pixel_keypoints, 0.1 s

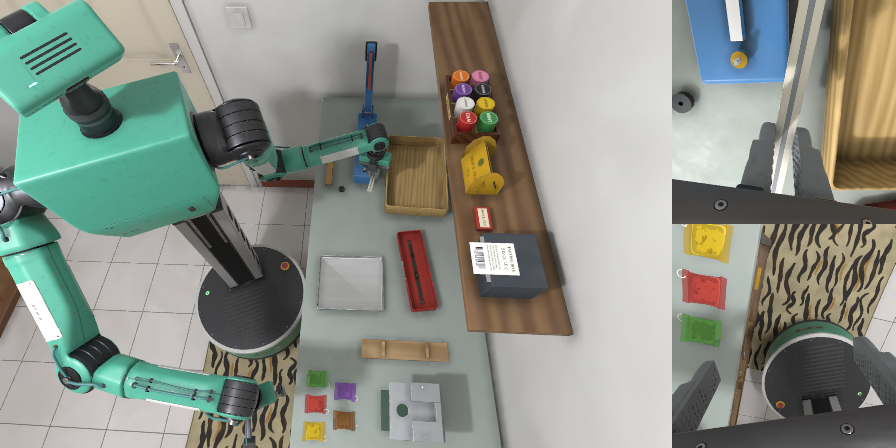R -198 467 932, 4 47 88, -94 32 -14, 110. L 145 -189 1360, 4 48 88, 96 23 -17, 15. Base. Camera 1229, -4 -47 -88

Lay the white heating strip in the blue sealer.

R413760500 L537375524538407523532406520 B500500500
